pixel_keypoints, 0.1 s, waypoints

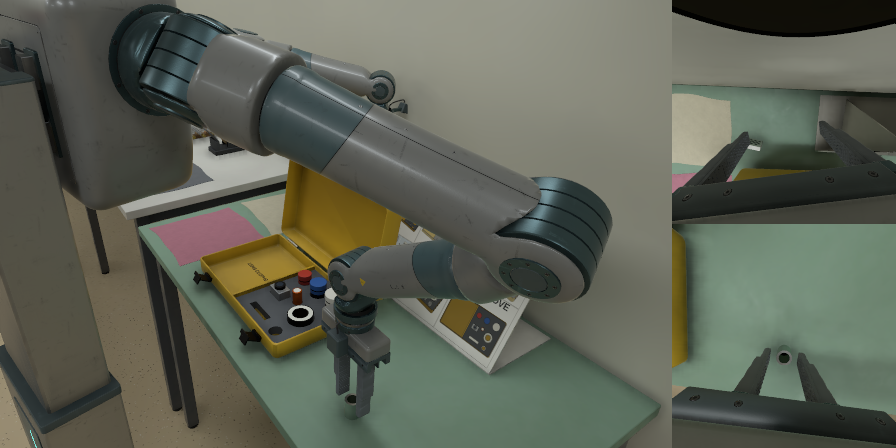R 29 303 927, -1 88 47, 56 39 -73, 49. L 106 -102 1401, -1 88 47, 70 34 -62, 128. Base. Camera 743, 1 -88 -47

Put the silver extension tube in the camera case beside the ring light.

R517682503504742503527780503 L541377500560454500519429500 B500500500
